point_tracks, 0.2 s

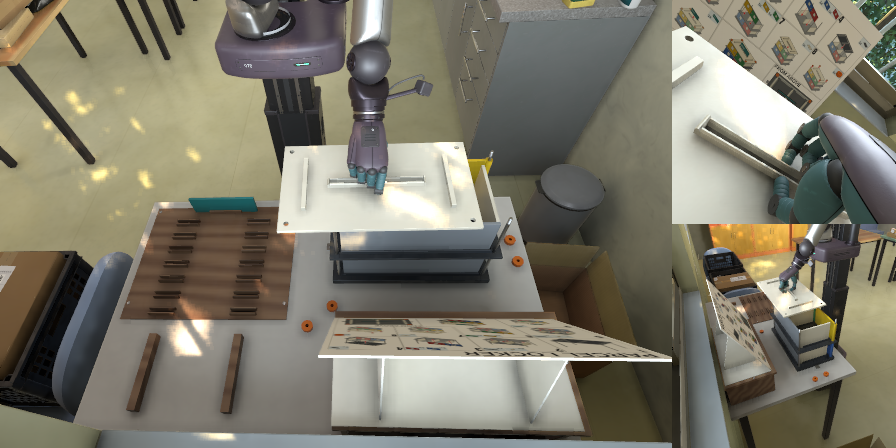R 82 -82 810, 6 57 82, -3 82 -57, 6, tips 17 32 107, 19 60 109, 6 45 62, -10 43 56, -22 42 51. Base. Camera 917, -6 -57 -82
0: (376.6, 140.4, 0.712)
1: (374.6, 178.9, 0.817)
2: (375.0, 188.4, 0.802)
3: (0.017, 0.032, 0.107)
4: (0.019, 0.060, 0.109)
5: (0.006, 0.045, 0.062)
6: (-0.010, 0.043, 0.056)
7: (-0.022, 0.042, 0.051)
base: (0.000, 0.000, 0.000)

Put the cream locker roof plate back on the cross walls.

0: (401.5, 133.3, 0.719)
1: (396.6, 173.3, 0.823)
2: (397.2, 180.5, 0.812)
3: (0.019, 0.051, 0.094)
4: (0.023, 0.037, 0.093)
5: (0.006, 0.045, 0.063)
